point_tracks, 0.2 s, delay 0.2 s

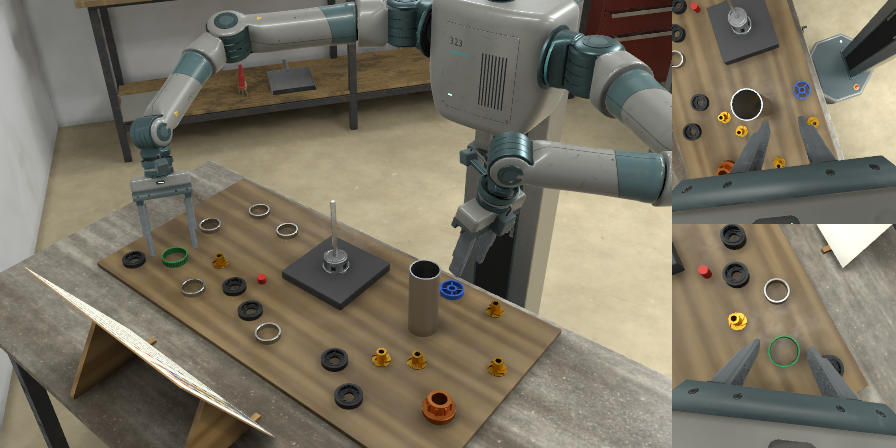R -367 51 1606, 13 96 23, -97 18 -18, 83. L 245 70 1326, -13 67 73, 77 -39 50, 50. Base. Camera 1913, -4 -81 -58
0: (162.5, 193.8, 1.578)
1: (195.4, 241.3, 1.615)
2: (149.2, 249.6, 1.597)
10: (484.7, 217.3, 1.239)
11: (479.0, 253.0, 1.344)
12: (453.4, 268.7, 1.309)
base: (0.000, 0.000, 0.000)

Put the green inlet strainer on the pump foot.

0: (162.5, 193.9, 1.578)
1: (195.5, 241.5, 1.615)
2: (149.3, 249.8, 1.597)
10: (521.4, 273.8, 1.215)
11: (494.5, 304.8, 1.319)
12: (487.0, 328.5, 1.270)
